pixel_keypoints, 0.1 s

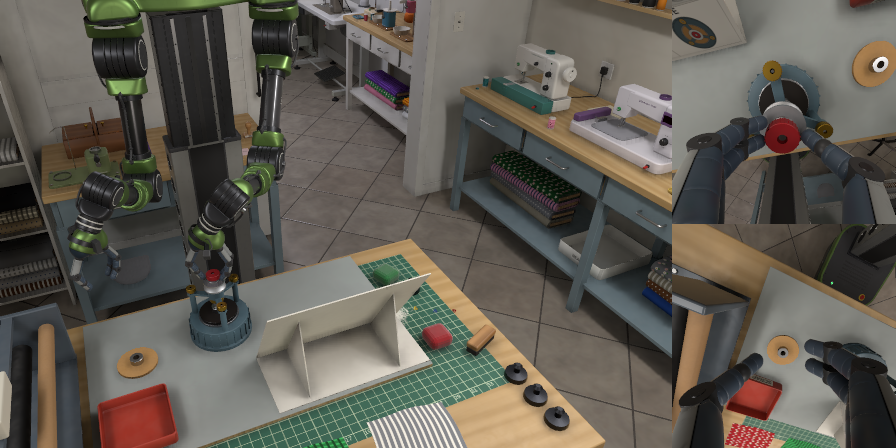R -595 137 1403, 0 83 56, 60 -45 66, 45, tips 0 -32 145, 12 30 146, -12 30 146. L -326 131 1470, 1 84 55, -99 7 -9, 37, tips 0 28 145, 12 -26 147, -12 -27 147. Base. Camera 1971, 0 -83 -55

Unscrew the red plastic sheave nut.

R252522500252591498276569502t500500500i500500500m500500500 L370516500368569507384575493t500497500i500505500m500505500 B500500500
